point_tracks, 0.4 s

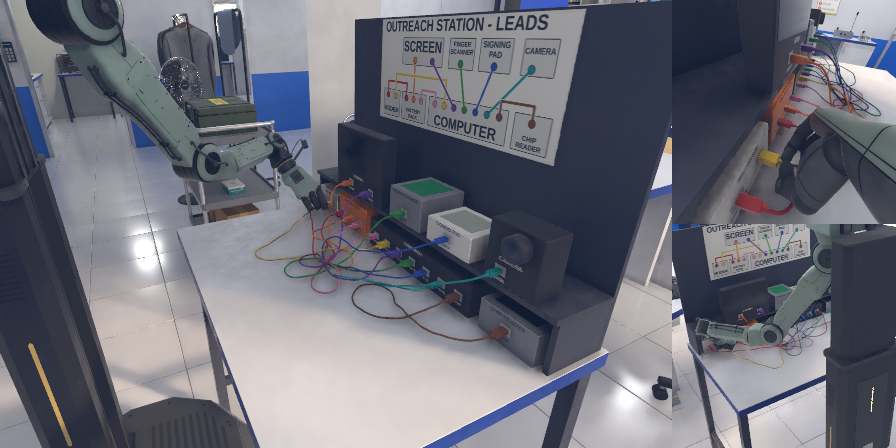R -47 -54 1404, 40 70 59, 44 41 -80, 0, tips 21 50 128, 25 66 130, 8 54 76, -14 51 68. Camera 566, -1 -91 -42
0: (304.9, 179.4, 1.334)
1: (319.7, 205.6, 1.412)
2: (322.2, 207.9, 1.396)
3: (0.021, 0.050, 0.128)
4: (0.025, 0.066, 0.130)
5: (0.008, 0.054, 0.076)
6: (-0.014, 0.051, 0.068)

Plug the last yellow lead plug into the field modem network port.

0: (305.2, 179.2, 1.329)
1: (319.3, 204.4, 1.413)
2: (322.5, 207.7, 1.394)
3: (0.022, 0.037, 0.129)
4: (0.024, 0.075, 0.131)
5: (0.008, 0.053, 0.086)
6: (-0.014, 0.050, 0.078)
